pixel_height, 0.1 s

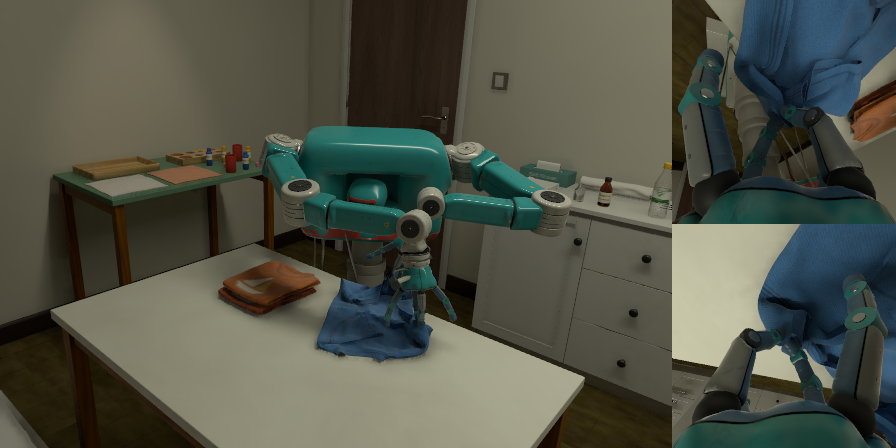R 207 596 1069, 11 97 -20, -5 20 98, 0, tips 0 -6 123, 75 0 122, 0 7 122, -75 0 122. L 175 583 1283, -33 94 7, -45 -9 -89, 0, tips 0 4 123, 76 0 121, 0 -8 121, -85 0 118. Base. Camera 655, 1 33 94, 100 -3 0

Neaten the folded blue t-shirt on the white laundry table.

R414316066505504502500t500521484i501500500m500471478r500500500 Lt500477483i500500500m500527479r499500500
